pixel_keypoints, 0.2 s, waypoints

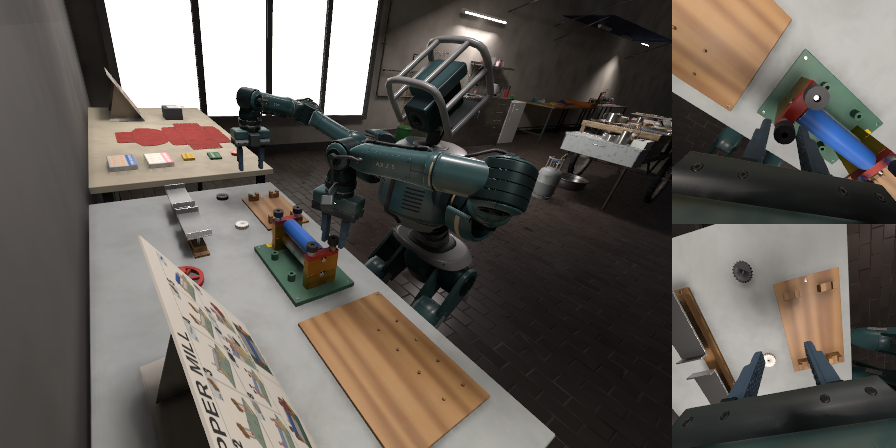R -280 -192 1046, -11 87 48, 83 -19 53, 55. L -6 36 756, -11 87 49, -85 -33 40, 36. Base. Camera 522, 11 -87 -48

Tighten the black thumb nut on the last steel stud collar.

R414357501 L502453501485519485509523517 B500500500
